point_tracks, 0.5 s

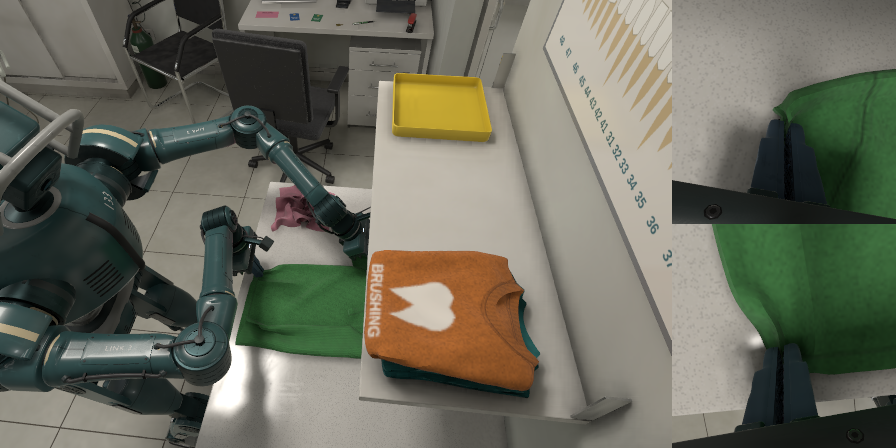R -200 121 1035, 26 60 76, -1 79 -62, 3. L 109 81 1064, 59 54 61, -10 79 -60, 3. Base. Camera 1813, 0 -62 -78
0: (236.5, 243.9, 0.944)
1: (257.8, 266.4, 1.042)
2: (256.6, 274.0, 1.028)
10: (350.9, 229.9, 0.991)
11: (376.3, 257.5, 1.057)
12: (376.6, 250.2, 1.071)
base: (0.000, 0.000, 0.000)

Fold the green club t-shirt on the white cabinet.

0: (237.7, 239.1, 0.945)
1: (257.6, 266.2, 1.036)
2: (256.4, 272.9, 1.021)
10: (346.2, 227.6, 0.976)
11: (376.3, 255.0, 1.033)
12: (377.0, 248.2, 1.046)
